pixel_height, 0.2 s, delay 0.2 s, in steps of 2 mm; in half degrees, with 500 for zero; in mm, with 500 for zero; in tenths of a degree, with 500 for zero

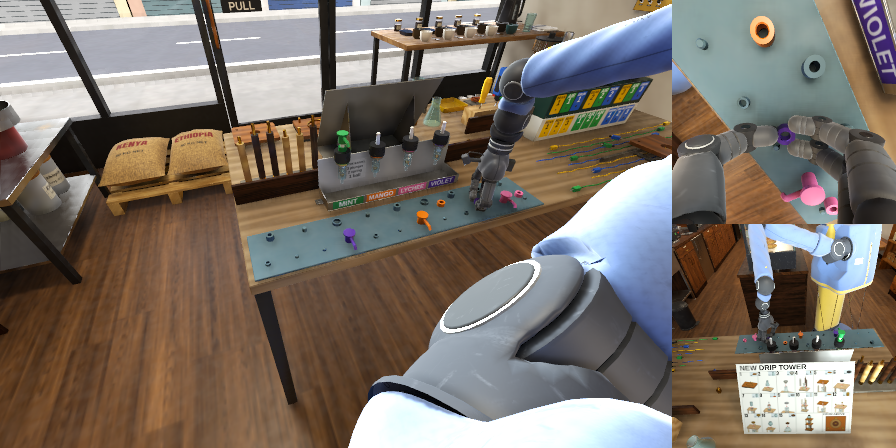R 427 558 726, -1 100 1, 27 0 96, 10, tips 0 -18 158, 15 14 160, -15 15 160. Base. Camera 1373, 0 66 75, 100 0 0

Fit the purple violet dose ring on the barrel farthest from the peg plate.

R481180444501457500490t500503498i500497498m500496498
